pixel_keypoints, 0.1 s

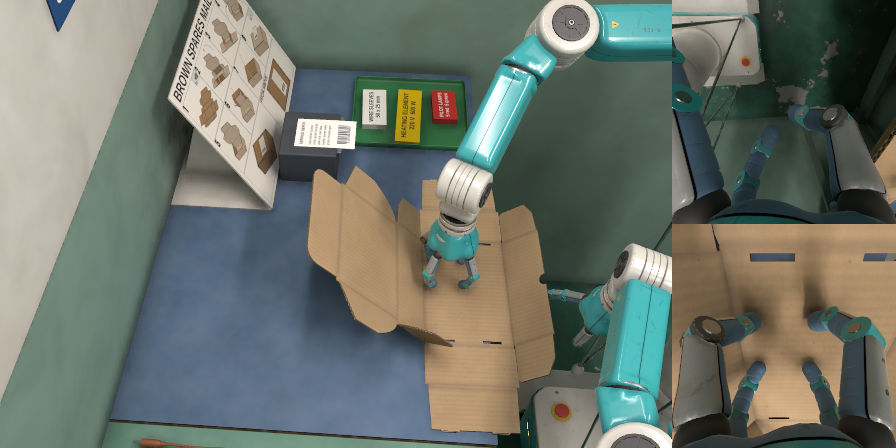R 193 80 1268, 0 64 77, 67 57 -48, 56, tips 0 -35 123, 36 0 123, 0 35 123, -35 0 123. L 406 182 1191, -10 53 84, -75 51 -42, 15, tips 0 15 123, 96 0 109, 0 -14 123, -90 0 113. Base. Camera 1821, 0 -64 -77

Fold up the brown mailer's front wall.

R617509510594556508624592510t500500500i495500501m500498501r500500501 L764597486731661486743644484t500500500i500500500m500500500r493500494
